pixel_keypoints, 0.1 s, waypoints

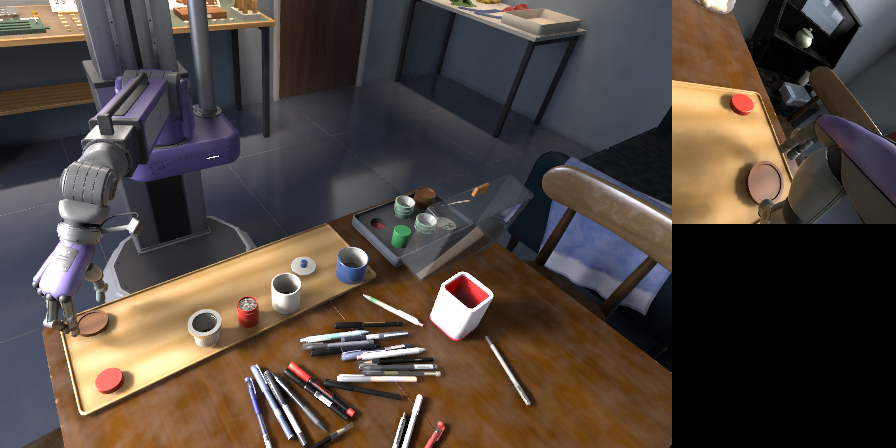R -446 157 732, -10 76 64, -25 61 -75, 60, tips 15 10 122, 24 85 123, 6 85 123, -8 31 78, -18 32 70. Base. Camera 682, 10 -76 -64

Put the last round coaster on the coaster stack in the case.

R230562503266608500236655506i500499500m500499500r500499498l500500500 B499500499
